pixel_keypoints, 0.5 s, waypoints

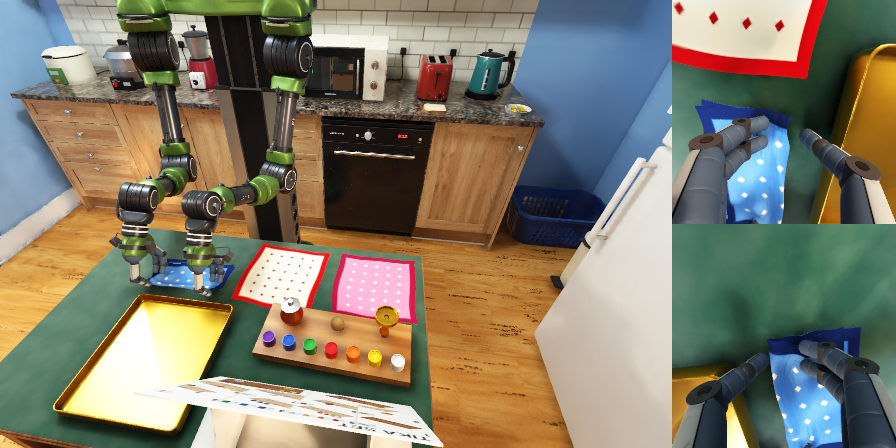R -525 148 942, 0 78 63, 19 -62 76, 33, tips 0 -26 145, 12 24 147, -12 24 147. L -347 170 916, 0 78 63, -15 62 -77, 33, tips 0 25 146, 12 -24 147, -12 -24 147. Base. Camera 1534, 0 -78 -63

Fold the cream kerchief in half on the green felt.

R297519478307580475321554486t500494500i500507500m500507500 L361534477368594475379567485t500507500i500494500m500494500 B500500500
